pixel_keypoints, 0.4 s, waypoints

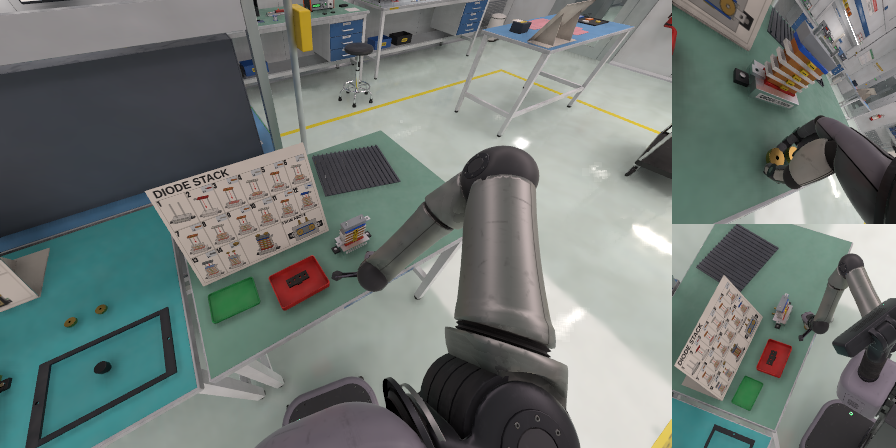R 95 144 721, 0 62 79, 27 -76 59, 11, tips 13 22 104, 13 55 105, 6 37 56, -8 35 50. Base. Head -18 52. Camera 674, 0 -61 -79

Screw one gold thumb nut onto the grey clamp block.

R525462383520512403522504396t500506499i501495499m500500500r500500500 B500500500 E500499
